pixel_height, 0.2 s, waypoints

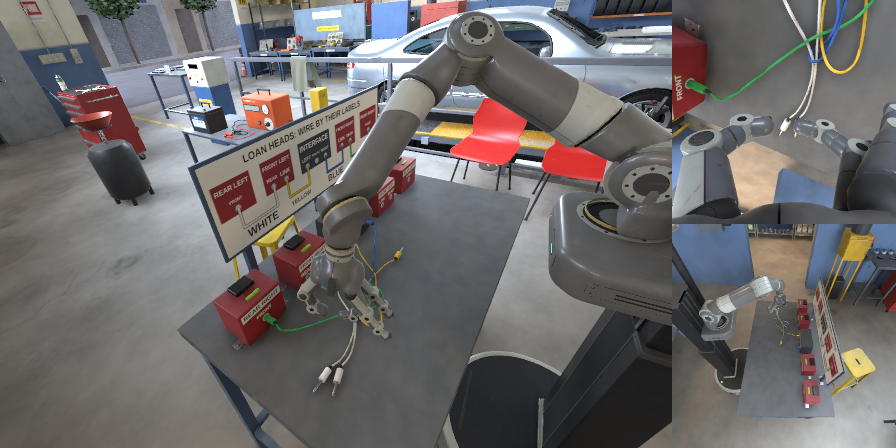R -55 570 442, -16 98 -8, 96 14 -23, 24, tips 0 -25 158, 30 125 157, 0 22 160, -30 123 159. Base. Camera 679, -5 58 81, 100 8 0

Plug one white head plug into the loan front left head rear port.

R325335092502481484499t500500500i500500500m500500500r500503497 B500500500
